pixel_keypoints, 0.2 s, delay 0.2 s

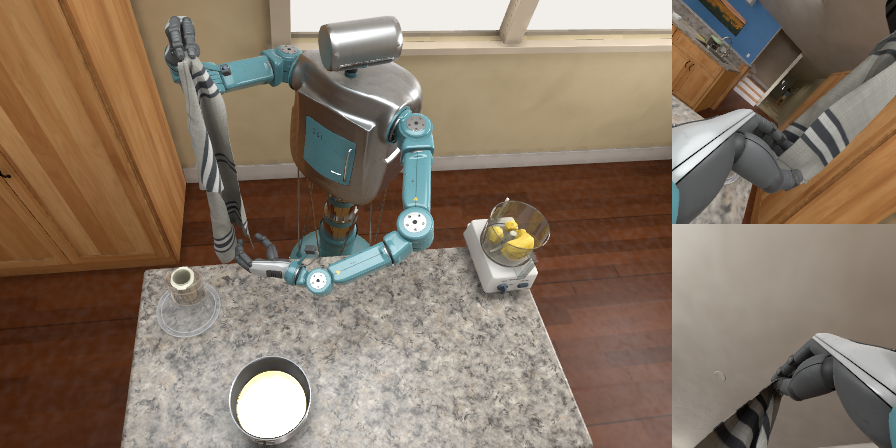R -259 -294 793, 31 68 -67, 1 -70 -71, 0, tips 14 44 124, 21 51 126, 3 51 125. L -229 45 1201, -51 -69 51, 86 -38 34, 32, tips 15 -23 124, 21 -70 125, 4 -70 125. Camera 1289, 7 -58 -81

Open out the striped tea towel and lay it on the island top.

R347209500t506535480i497475487m502488494 L433574500421519498407529502t500495500i500508500m500508500
